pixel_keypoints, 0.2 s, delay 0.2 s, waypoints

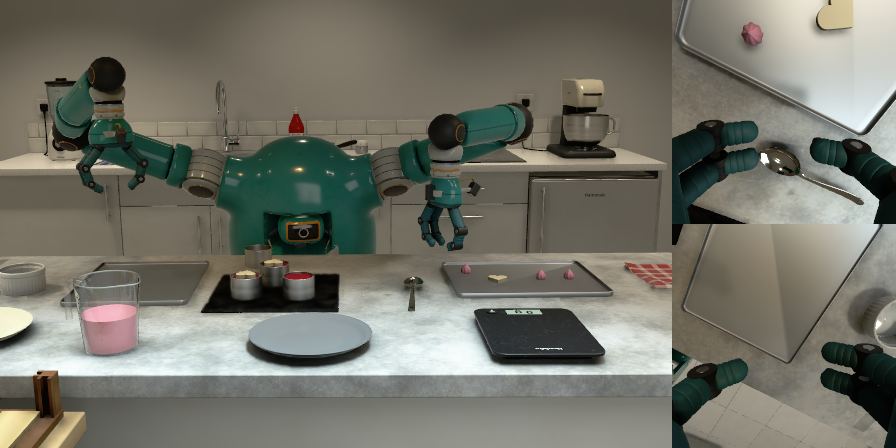R -461 -73 1632, 2 98 20, -83 13 -54, 55, tips 0 -36 135, 12 36 135, -12 36 135. L 217 49 1578, 0 98 20, 42 18 -89, 37, tips 0 28 129, 12 -26 131, -12 -26 131. Base. Camera 448, -1 -98 -21

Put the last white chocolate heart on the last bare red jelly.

R276360500296444499264449501t500500500i500500500m500500500 L652455503658546505642538500t500500500i500500500m500500500 B499500500
